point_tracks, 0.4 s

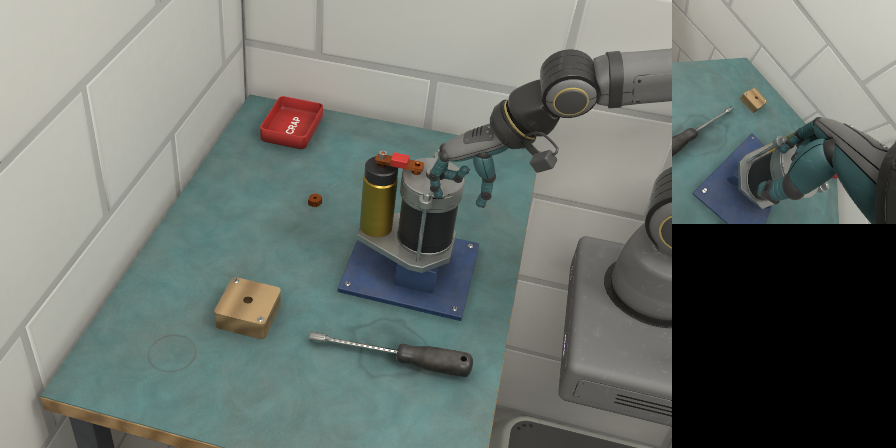R 164 -39 1119, -4 75 66, -96 -21 18, 31, tips 13 7 105, 13 65 105, 5 37 62. Base. Camera 901, 4 -75 -66
0: (469.6, 119.5, 1.040)
1: (475.2, 197.6, 1.114)
2: (438.1, 190.0, 1.123)
3: (0.013, 0.007, 0.105)
4: (0.013, 0.065, 0.105)
5: (0.005, 0.037, 0.062)
base: (0.000, 0.000, 0.000)

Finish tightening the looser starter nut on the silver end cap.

0: (456.3, 122.5, 1.033)
1: (463.8, 201.1, 1.107)
2: (424.7, 193.0, 1.117)
4: (0.013, 0.072, 0.106)
5: (0.005, 0.036, 0.062)
